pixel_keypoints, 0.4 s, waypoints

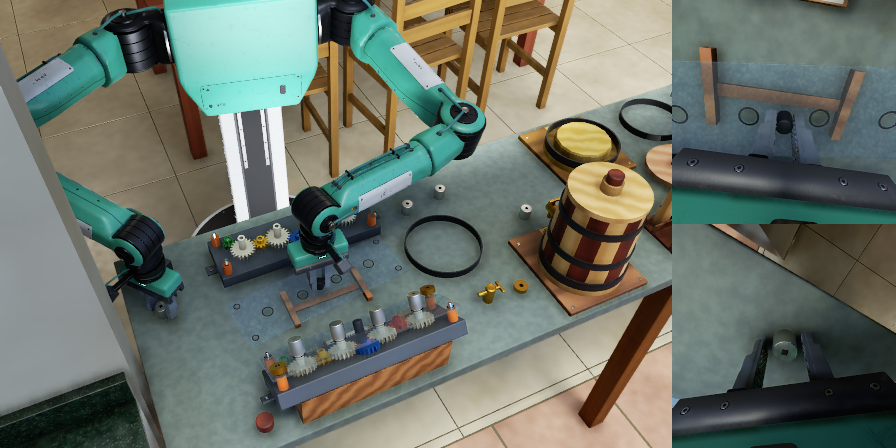R -351 171 1311, 1 68 73, -89 -33 32, 39. L -34 119 1331, 1 69 73, -92 28 -26, 17. Base. Camera 1092, -1 -68 -73

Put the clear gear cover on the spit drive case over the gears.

R314568500 L476485476473549479483545476 B500500500
